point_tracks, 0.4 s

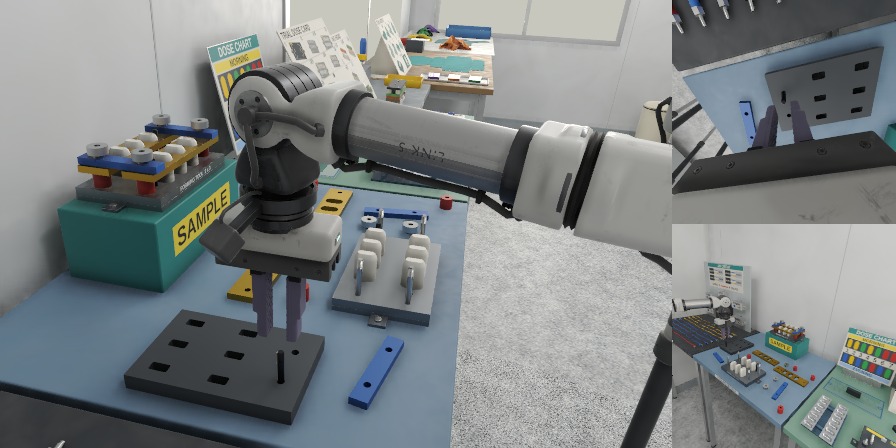R -57 102 553, -4 90 43, -97 -14 20, 20. Base. Camera 429, 4 -90 -44
0: (277.8, 216.4, 0.502)
1: (297.2, 326.7, 0.549)
2: (260.2, 320.0, 0.557)
base: (0.000, 0.000, 0.000)

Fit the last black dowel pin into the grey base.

0: (278.8, 223.5, 0.506)
1: (297.6, 332.5, 0.553)
2: (260.9, 325.6, 0.561)
